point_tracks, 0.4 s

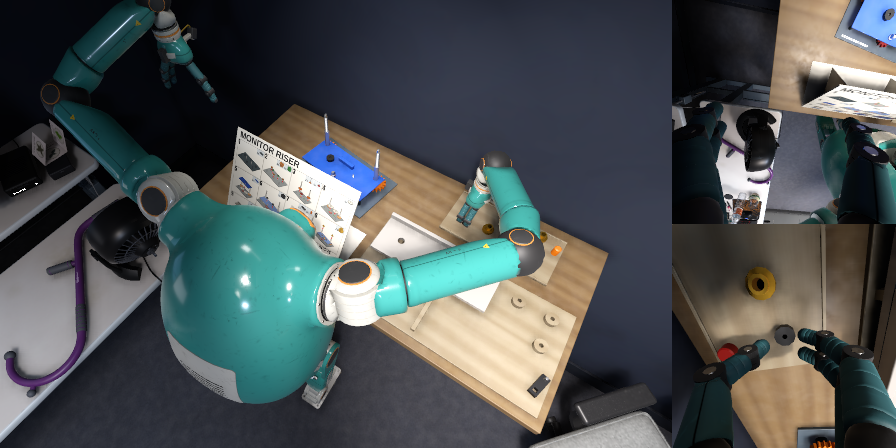R 406 -26 1168, 2 53 85, -69 63 -37, 31, tips 0 -25 145, 12 23 146, -12 23 146. L -387 -360 1025, 3 54 84, 88 39 -29, 126, tips 0 75 145, 12 -74 147, -12 -74 147. Base. Camera 1876, -3 -54 -84
0: (480.6, 190.9, 1.066)
1: (473.2, 209.4, 1.178)
2: (464.0, 219.7, 1.159)
3: (0.000, -0.025, 0.145)
4: (0.012, 0.023, 0.146)
5: (-0.012, 0.023, 0.146)
10: (172.4, 45.7, 0.924)
11: (211.2, 95.8, 1.004)
12: (169.1, 79.8, 1.045)
13: (0.000, 0.075, 0.145)
14: (0.012, -0.074, 0.147)
15: (-0.012, -0.074, 0.147)
base: (0.000, 0.000, 0.000)

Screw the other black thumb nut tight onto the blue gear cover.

0: (478.7, 196.1, 1.085)
1: (471.6, 213.7, 1.196)
2: (462.5, 223.9, 1.178)
3: (0.000, -0.024, 0.145)
10: (172.5, 45.7, 0.924)
11: (211.3, 95.8, 1.004)
12: (169.2, 79.8, 1.046)
